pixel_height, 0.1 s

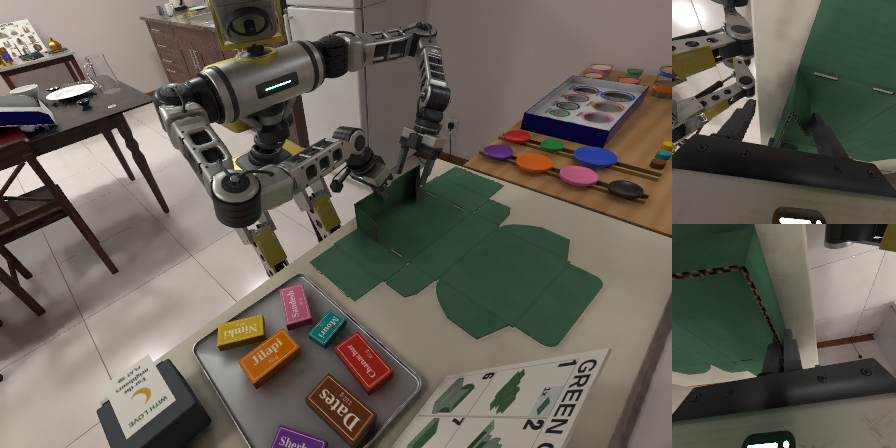R 69 549 763, 37 90 22, -64 7 76, 3. L 156 543 840, -32 91 -27, 65 0 -76, 75. Base. Camera 604, -6 64 77, 99 10 0

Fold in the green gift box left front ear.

R379194052481500485497 L411164095500500500500 B500500500
